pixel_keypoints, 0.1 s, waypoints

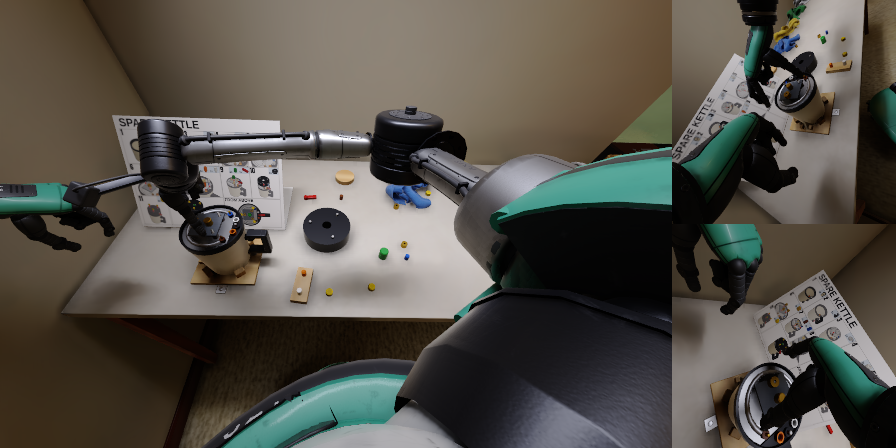R -308 -22 495, -3 63 77, -66 -59 46, 96, tips 15 -12 123, 23 102 126, 6 105 125, -10 40 66, -21 39 59. L -458 26 438, -4 63 78, -75 49 -43, 22, tips 15 -21 124, 15 -73 125, 6 -43 74, -10 -40 66, -21 -39 60. Base. Head -32 48. Camera 567, 3 -63 -77

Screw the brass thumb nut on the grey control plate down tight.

R322413498365507501345462496t500508501i500498499m500497500r500500499l499501499 L192449497240529495271510500t500500500i500501500m500500500r500500499l500499499 B500500500 E503499
